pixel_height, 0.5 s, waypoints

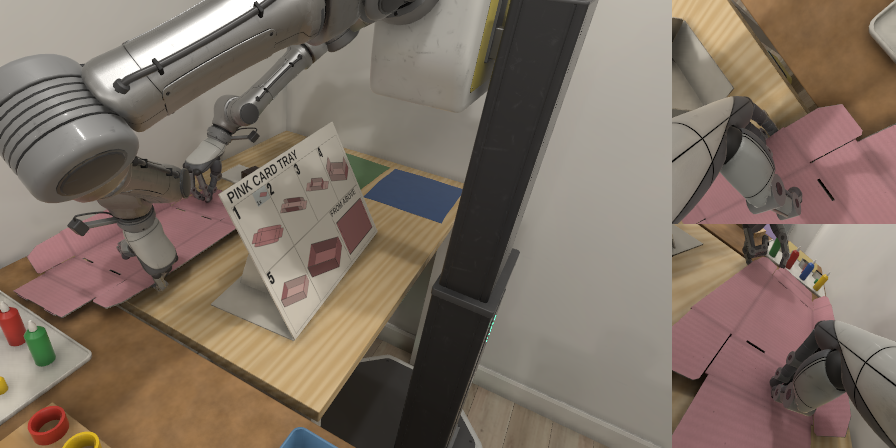R -296 593 1019, -2 100 -3, -60 -4 -80, 0, tips 17 42 133, 25 52 135, 6 54 135, -11 55 131. L -350 589 700, -48 75 46, -73 -63 26, 42, tips 12 -11 131, 16 -91 132, 7 -47 80, -11 -44 71. Base. Camera 630, 4 54 84, 100 -7 0

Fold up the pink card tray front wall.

R180206042496516505500t501504499i500501501m501500500r500501500 L139269042500500500499t500500499i500500499m500500500r500500500 B500500500
